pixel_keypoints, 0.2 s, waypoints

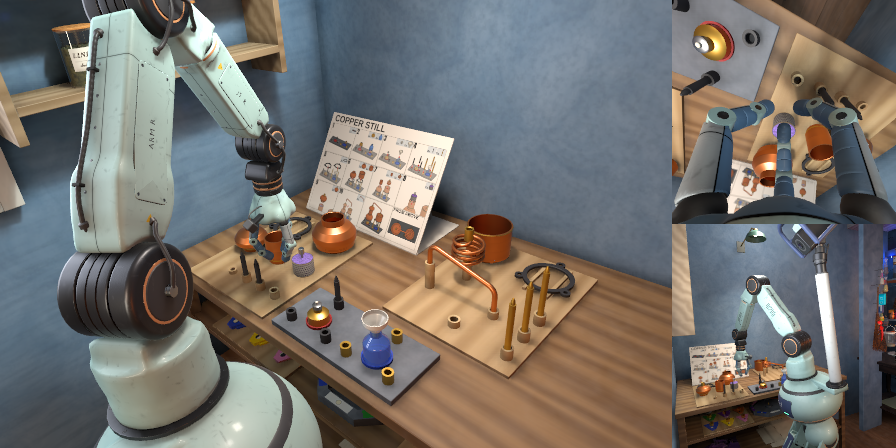R -123 61 1064, 9 87 49, -63 -33 70, 26, tips 0 -21 146, 18 10 146, -18 11 147. Base. Camera 1472, -8 -87 -49

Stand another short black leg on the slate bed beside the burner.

R418462519432538521421530514t500500500i500500500m500500499 B500500500
